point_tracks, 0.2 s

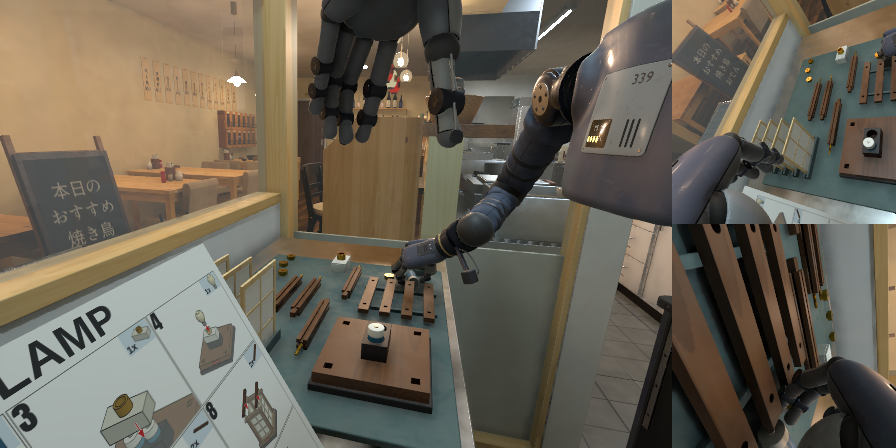R 196 139 892, 4 62 79, -100 -4 8, 33, tips 15 23 124, 24 71 125, 6 71 126, -10 40 66, -21 39 59. L 46 -75 277, -2 97 24, 45 23 -86, 96, tips 15 12 123, 21 -106 124, 4 -106 125, -13 -107 122, -28 -104 102. Base. Camera 380, 2 -97 -24
0: (418.8, 251.7, 0.797)
1: (422.4, 278.3, 0.889)
2: (401.4, 277.2, 0.894)
3: (0.015, 0.023, 0.124)
4: (0.024, 0.071, 0.125)
5: (0.006, 0.071, 0.126)
6: (-0.010, 0.040, 0.066)
7: (-0.021, 0.039, 0.059)
10: (404.5, -48.1, 0.247)
11: (447.2, 127.6, 0.227)
12: (356.2, 128.4, 0.327)
13: (0.015, 0.012, 0.123)
14: (0.021, -0.106, 0.124)
15: (0.004, -0.106, 0.125)
16: (-0.013, -0.107, 0.122)
17: (-0.028, -0.104, 0.102)
base: (0.000, 0.000, 0.000)

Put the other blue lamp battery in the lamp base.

0: (418.7, 252.4, 0.800)
1: (422.8, 278.7, 0.892)
2: (401.4, 277.7, 0.897)
4: (0.025, 0.073, 0.126)
10: (403.8, -47.5, 0.249)
11: (446.3, 127.1, 0.228)
12: (356.0, 128.2, 0.328)
